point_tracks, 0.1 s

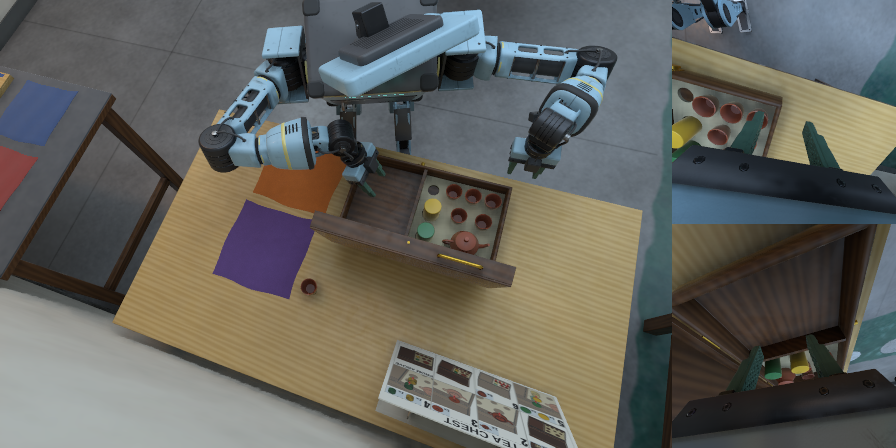R 115 -119 1216, 50 47 73, 42 -86 27, 61. L 511 -144 1151, 11 36 93, 96 22 -20, 55. Base. Camera 1222, -11 -35 -93
0: (355.7, 157.6, 1.129)
1: (369.3, 193.7, 1.205)
2: (380.4, 170.4, 1.228)
10: (536.7, 147.2, 1.040)
11: (536.4, 173.1, 1.143)
12: (507.9, 167.8, 1.158)
base: (0.000, 0.000, 0.000)

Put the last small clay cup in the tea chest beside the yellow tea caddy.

0: (340.7, 159.5, 1.131)
1: (353.3, 196.0, 1.209)
2: (366.0, 172.1, 1.231)
10: (536.7, 147.2, 1.039)
11: (536.5, 173.0, 1.143)
12: (507.9, 167.8, 1.158)
